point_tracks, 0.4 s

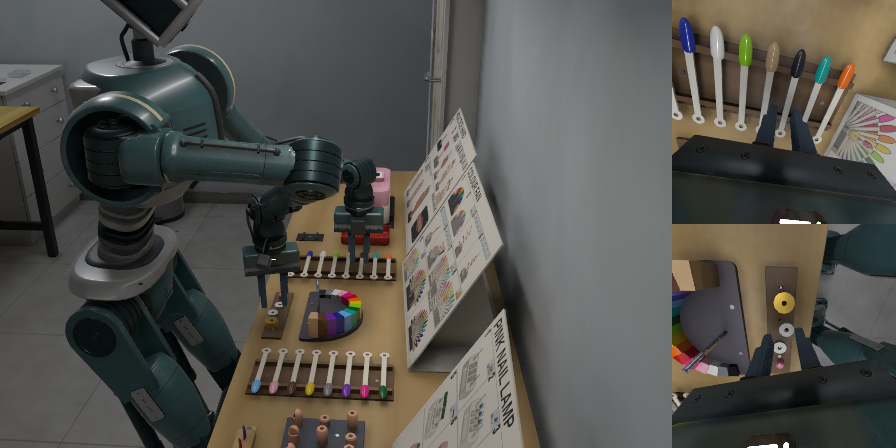R -129 158 1452, 2 91 41, -98 9 -15, 31. L 54 77 1624, 2 91 41, 100 2 -9, 20. Base. Camera 781, -1 -91 -41
0: (269.4, 247.3, 1.402)
1: (285.2, 297.7, 1.456)
2: (260.9, 300.4, 1.448)
10: (358.1, 208.9, 1.575)
11: (366.8, 256.5, 1.622)
12: (349.7, 256.1, 1.626)
base: (0.000, 0.000, 0.000)

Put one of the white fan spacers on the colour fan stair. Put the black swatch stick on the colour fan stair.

0: (267.9, 256.3, 1.407)
1: (283.6, 306.2, 1.461)
2: (259.4, 308.9, 1.453)
10: (359.9, 214.7, 1.581)
11: (368.4, 262.0, 1.629)
12: (351.4, 261.4, 1.632)
